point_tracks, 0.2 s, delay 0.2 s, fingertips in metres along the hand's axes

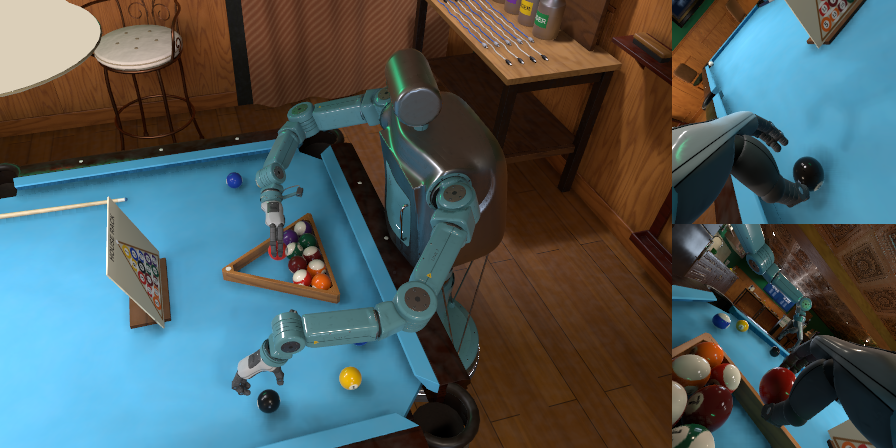R -165 72 1667, 3 97 24, 7 24 -97, 51, tips 15 13 124, 21 79 125, 4 79 125. L -171 376 1361, 16 71 69, 98 -19 -4, 63, tips 15 -7 124, 21 -86 125, 4 -86 125. Base. Camera 2063, 1 -73 -68
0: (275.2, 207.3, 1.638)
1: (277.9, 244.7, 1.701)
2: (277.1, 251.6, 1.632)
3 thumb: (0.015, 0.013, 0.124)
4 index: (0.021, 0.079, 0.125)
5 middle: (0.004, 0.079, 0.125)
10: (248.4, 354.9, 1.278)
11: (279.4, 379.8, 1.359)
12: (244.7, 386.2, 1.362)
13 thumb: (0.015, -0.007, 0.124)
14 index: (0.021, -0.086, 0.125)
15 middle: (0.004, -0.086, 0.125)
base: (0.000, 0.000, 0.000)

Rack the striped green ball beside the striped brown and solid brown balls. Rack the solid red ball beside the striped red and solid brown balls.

0: (279.3, 216.6, 1.633)
1: (281.9, 254.7, 1.688)
2: (281.9, 260.2, 1.634)
3 thumb: (0.015, 0.027, 0.122)
4 index: (0.021, 0.070, 0.124)
5 middle: (0.004, 0.074, 0.124)
10: (249.3, 358.4, 1.282)
11: (280.2, 383.2, 1.363)
12: (245.5, 389.6, 1.366)
